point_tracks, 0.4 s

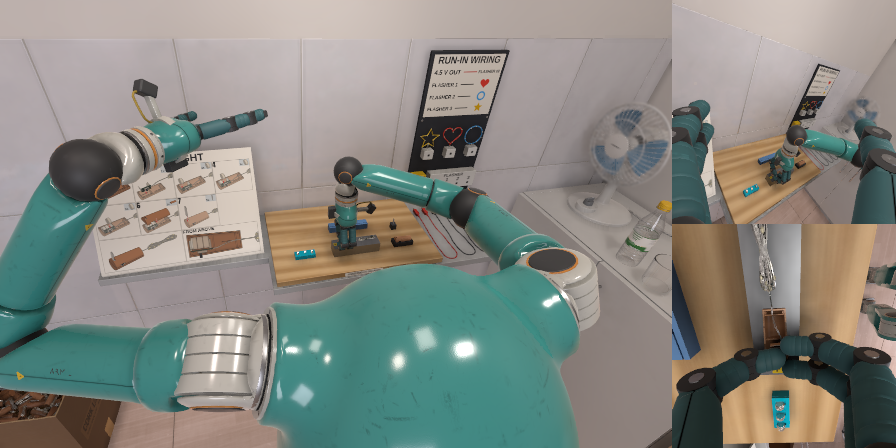R 19 58 1046, -5 79 61, 27 59 -76, 0, tips 0 -8 130, 12 5 130, -12 5 131. L -187 -172 612, 44 -47 77, 88 5 -48, 126, tips 0 75 145, 12 -74 147, -12 -74 147. Base. Camera 731, 5 -79 -61
0: (344.4, 208.7, 0.973)
1: (340.7, 241.1, 1.053)
2: (342.7, 245.6, 1.038)
3: (0.000, -0.008, 0.130)
4: (0.012, 0.005, 0.130)
5: (-0.012, 0.005, 0.131)
10: (164.1, 140.4, 0.520)
11: (256.0, 114.8, 0.577)
12: (191.1, 122.3, 0.647)
13: (0.000, 0.075, 0.145)
14: (0.012, -0.074, 0.147)
15: (-0.012, -0.074, 0.147)
base: (0.000, 0.000, 0.000)

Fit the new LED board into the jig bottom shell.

0: (344.5, 207.2, 0.970)
1: (340.8, 239.9, 1.050)
2: (342.9, 244.4, 1.035)
3: (0.000, -0.003, 0.127)
4: (0.012, 0.004, 0.130)
5: (-0.012, 0.003, 0.130)
10: (164.1, 140.2, 0.520)
11: (256.1, 114.6, 0.577)
12: (191.1, 122.1, 0.646)
